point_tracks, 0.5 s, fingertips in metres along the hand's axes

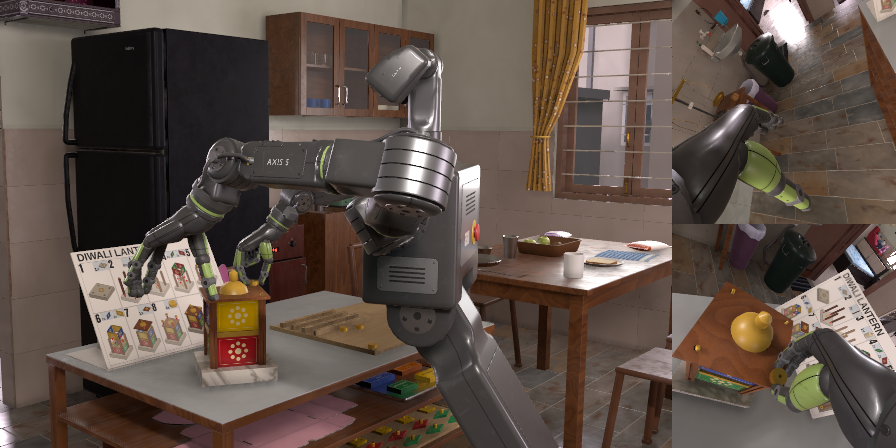R -197 134 1855, 0 99 12, -100 1 -10, 16, tips 15 31 124, 24 63 126, 6 61 125, -9 40 58, -21 40 52. L -241 101 1173, -1 99 13, 95 5 -31, 96, tips 15 12 123, 21 -106 124, 4 -106 125, -13 -107 122, -28 -104 102. Base. Camera 574, 1 -99 -12
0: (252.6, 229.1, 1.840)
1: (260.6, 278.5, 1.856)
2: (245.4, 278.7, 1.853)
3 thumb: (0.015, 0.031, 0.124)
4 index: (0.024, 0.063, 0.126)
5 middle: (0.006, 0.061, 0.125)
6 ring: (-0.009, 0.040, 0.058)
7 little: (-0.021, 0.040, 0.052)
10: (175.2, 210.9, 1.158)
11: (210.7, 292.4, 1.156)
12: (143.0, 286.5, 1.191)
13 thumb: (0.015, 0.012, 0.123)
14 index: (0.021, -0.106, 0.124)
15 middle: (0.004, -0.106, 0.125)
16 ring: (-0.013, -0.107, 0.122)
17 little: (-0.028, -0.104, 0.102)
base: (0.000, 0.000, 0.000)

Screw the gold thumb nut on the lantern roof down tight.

0: (252.5, 228.9, 1.841)
1: (255.2, 279.1, 1.847)
2: (250.0, 277.9, 1.862)
3 thumb: (0.018, 0.047, 0.119)
4 index: (0.023, 0.054, 0.123)
5 middle: (0.006, 0.055, 0.122)
6 ring: (-0.010, 0.042, 0.056)
7 little: (-0.021, 0.041, 0.051)
10: (175.3, 211.0, 1.158)
11: (210.9, 292.5, 1.156)
12: (143.2, 286.6, 1.192)
